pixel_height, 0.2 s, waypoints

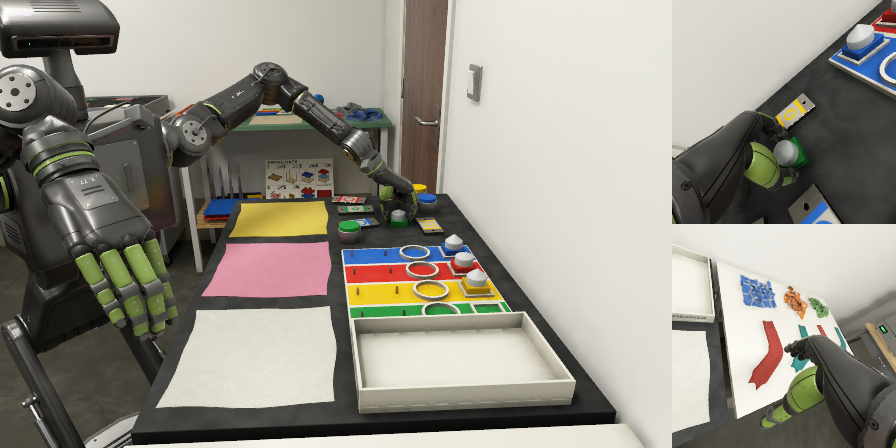R -220 264 440, 0 100 0, 77 0 -64, 96, tips 15 -12 123, 21 106 124, 4 106 125, -13 107 122, -28 104 102. L 158 473 1177, 4 100 1, -100 4 -1, 38, tips 15 -19 124, 24 -72 125, 6 -72 125, -9 -41 57, -21 -40 52. Base. Camera 494, -1 38 92, 100 2 0

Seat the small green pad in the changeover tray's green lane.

R134296230500500500500 L398211034500500500485t500485497i499506499m500507499r499499499l500499499 B500500500
